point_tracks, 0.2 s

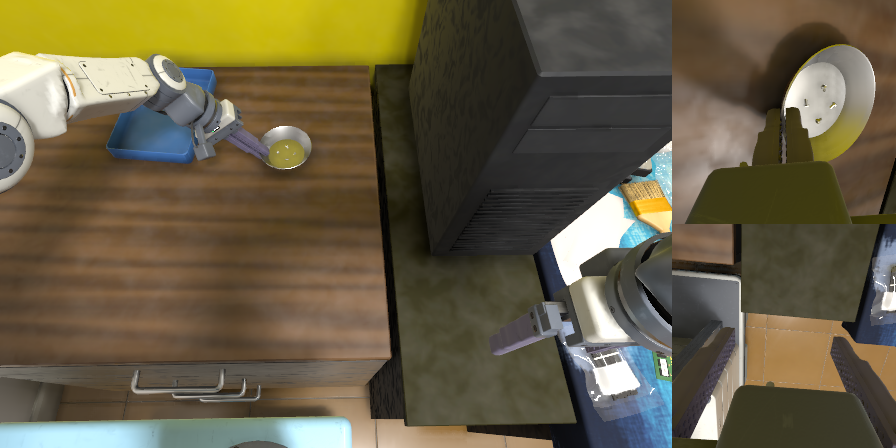R 200 112 366, 0 45 89, 100 -1 1, 80. L -154 -149 800, 50 28 82, 84 -41 -37, 3. Camera 671, 0 -45 -89
0: (635.7, 310.2, 0.259)
1: (494.4, 342.7, 0.366)
2: (600.0, 340.8, 0.367)
10: (216.4, 121.6, 0.701)
11: (264.3, 147.8, 0.796)
12: (255.8, 153.1, 0.804)

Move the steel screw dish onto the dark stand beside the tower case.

0: (635.9, 310.2, 0.259)
1: (494.4, 342.7, 0.365)
2: (600.0, 340.8, 0.367)
10: (215.1, 118.2, 0.693)
11: (263.0, 145.5, 0.788)
12: (255.5, 150.1, 0.795)
